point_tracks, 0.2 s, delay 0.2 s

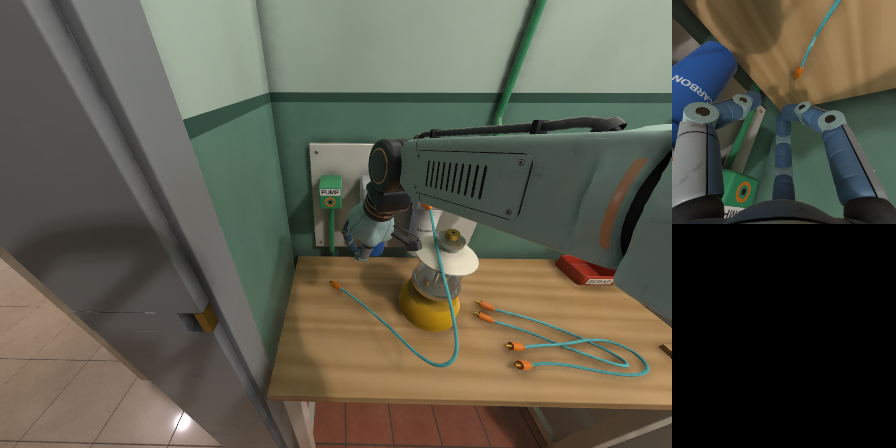R 50 59 523, -17 57 80, -87 29 -40, 18, tips 0 -35 147, 5 3 144, -9 4 147. Base. Camera 523, 0 -82 -57
0: (372.2, 218.0, 0.426)
1: (363.1, 245.5, 0.530)
2: (349.5, 251.0, 0.515)
3: (0.000, -0.035, 0.147)
4: (0.005, 0.003, 0.144)
5: (-0.009, 0.004, 0.147)
base: (0.000, 0.000, 0.000)

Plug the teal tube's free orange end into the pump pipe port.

0: (347.6, 246.5, 0.482)
1: (342.0, 267.6, 0.584)
2: (330.5, 274.1, 0.566)
3: (0.000, -0.034, 0.146)
4: (0.004, 0.002, 0.144)
